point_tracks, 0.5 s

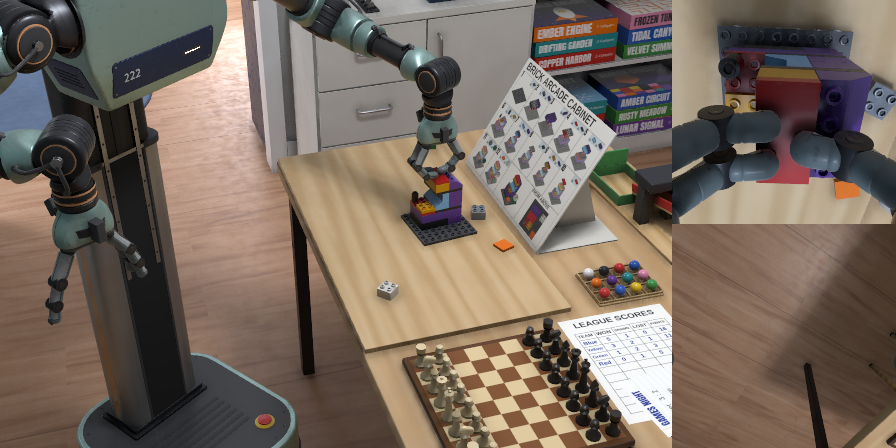R -352 95 1324, 4 84 54, 64 -44 63, 126, tips 0 -75 146, 12 74 147, -12 74 147. L 218 -103 1958, 4 84 54, 94 -22 26, 5, tips 0 12 127, 12 -10 128, -12 -10 128. Base. Camera 1107, -3 -84 -54
0: (80.2, 219.0, 1.259)
1: (54.1, 312.4, 1.278)
2: (134.7, 264.6, 1.370)
3: (0.000, -0.075, 0.146)
4: (0.012, 0.074, 0.147)
5: (-0.012, 0.074, 0.147)
10: (436.3, 126.0, 1.893)
11: (440.6, 174.4, 1.961)
12: (430.3, 176.7, 1.955)
13: (0.000, 0.012, 0.127)
14: (0.012, -0.010, 0.128)
15: (-0.012, -0.010, 0.128)
base: (0.000, 0.000, 0.000)

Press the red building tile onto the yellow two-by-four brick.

0: (82.9, 218.7, 1.259)
1: (56.6, 312.1, 1.278)
2: (137.0, 264.4, 1.370)
10: (436.8, 126.1, 1.894)
11: (439.6, 174.7, 1.961)
12: (431.3, 176.5, 1.956)
13: (0.000, 0.008, 0.126)
14: (0.012, -0.008, 0.128)
15: (-0.012, -0.008, 0.128)
base: (0.000, 0.000, -0.001)
